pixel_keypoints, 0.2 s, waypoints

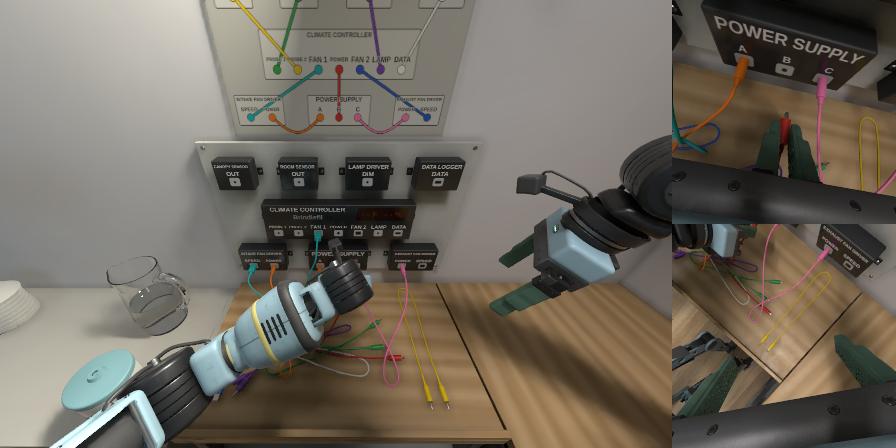R 272 91 358, -29 65 70, 60 -45 66, 110. L 19 160 574, 1 27 96, 100 0 -1, 10. Base. Head 0 34. Camera 579, 0 -83 -55

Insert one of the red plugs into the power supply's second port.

R747513500 L507586513510587510502588511 B500500500 E500500
